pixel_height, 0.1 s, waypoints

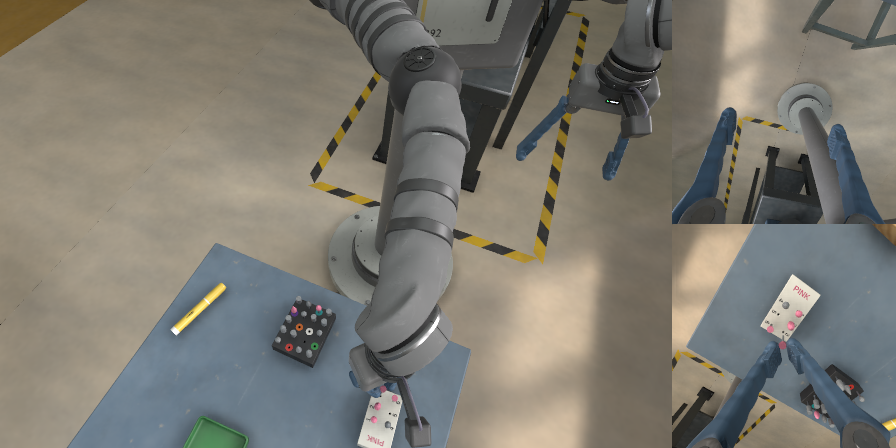R 70 658 151, 0 100 0, -92 0 -40, 9. L 384 504 471, 0 100 0, -95 0 31, 124. Camera 734, 0 83 56, 100 0 0

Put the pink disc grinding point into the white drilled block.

R379383067499500500499 L564159230
